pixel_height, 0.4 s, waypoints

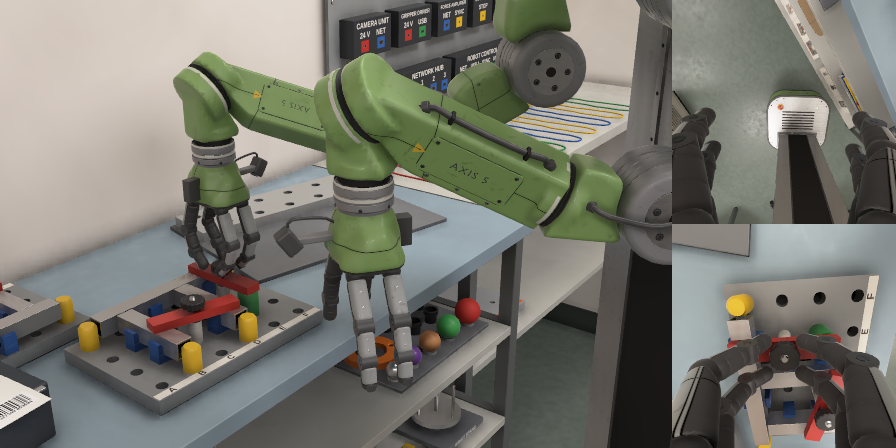R -174 513 1132, 0 100 0, 74 0 -67, 22, tips 19 -19 146, 18 20 146, -18 19 147, -18 -19 146. L 22 452 793, 0 100 0, -26 0 96, 126, tips 18 74 147, 18 -74 147, -18 -74 147, -18 74 147. Base. Camera 606, -1 38 93, 100 2 0

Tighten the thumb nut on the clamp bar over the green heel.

R221259094500401500501t500500500i500500500m500501500r500499500 L364337154500500500500 B500500500
